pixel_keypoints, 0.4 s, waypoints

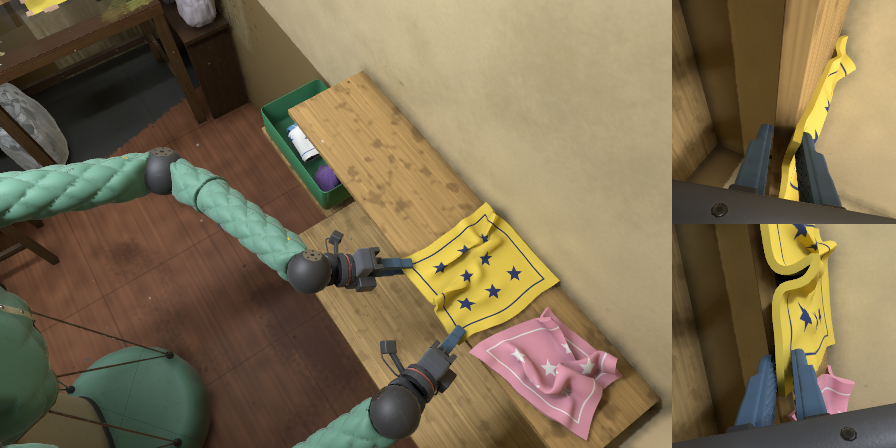R 238 220 957, 65 -51 57, 19 -61 -77, 15. L 144 91 1026, 94 -2 33, 29 -47 -84, 22. Base. Camera 2079, -2 -43 -90

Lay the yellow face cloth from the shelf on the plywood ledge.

R584727496615670495621660500 L512567493568558498562568490 B500500500
